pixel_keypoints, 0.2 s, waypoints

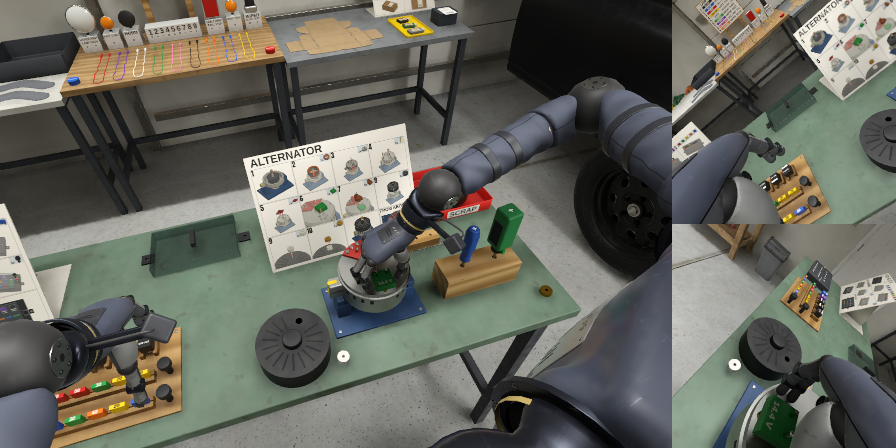R 94 110 786, 5 69 72, -96 24 -15, 54, tips 15 12 124, 24 81 126, 7 82 126, -10 40 65, -22 39 58. L -261 175 520, 5 70 71, 28 68 -68, 96, tips 15 12 123, 24 -106 124, 6 -106 125, -10 -40 66, -22 -39 59. Base. Camera 804, -4 -70 -71

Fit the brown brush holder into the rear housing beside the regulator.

R547518495561570495529583496t500500500i500500500m500500500r500500501l501500501 Lt500499500i500500500m500499500r500500499l501501499 B500500500
